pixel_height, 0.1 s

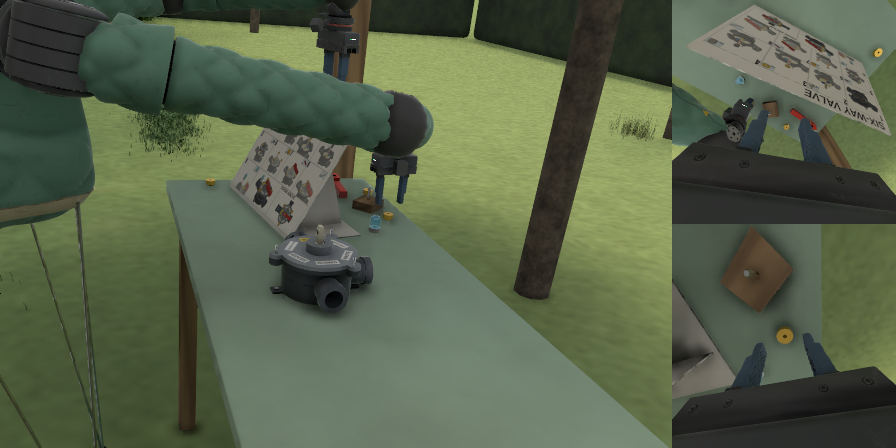R 189 539 1615, 0 100 0, 92 0 39, 52. L 19 252 1633, 0 100 0, -61 0 79, 43. Base. Camera 596, 3 36 93, 100 -9 0

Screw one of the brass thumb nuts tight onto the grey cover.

R388200052500500500500 L333080343500500500500 B500500500
